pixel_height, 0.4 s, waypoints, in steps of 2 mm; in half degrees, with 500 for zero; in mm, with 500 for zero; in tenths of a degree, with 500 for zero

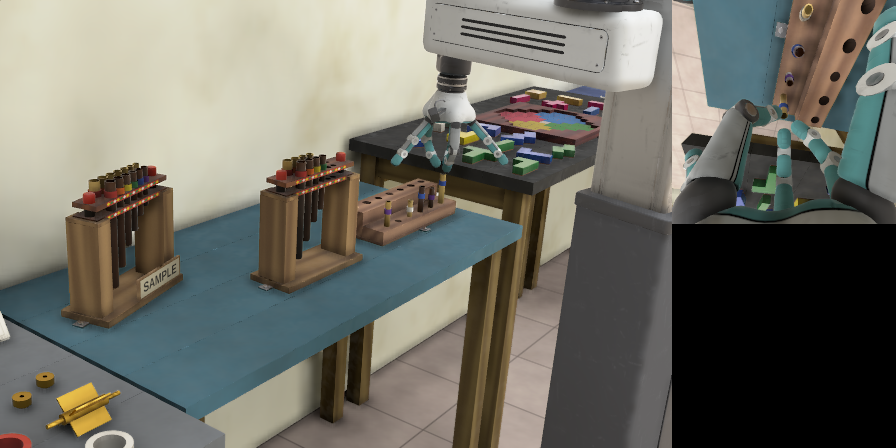R 245 494 1756, 0 100 0, -20 0 98, 19, tips 0 -18 147, 112 -36 130, 10 14 146, -10 14 146, -113 -37 129. Base. Camera 1223, 2 34 94, 100 -5 0

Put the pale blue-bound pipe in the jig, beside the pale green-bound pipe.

R443172353500500500493t500505500i500500500m497496500r503496500l500500500
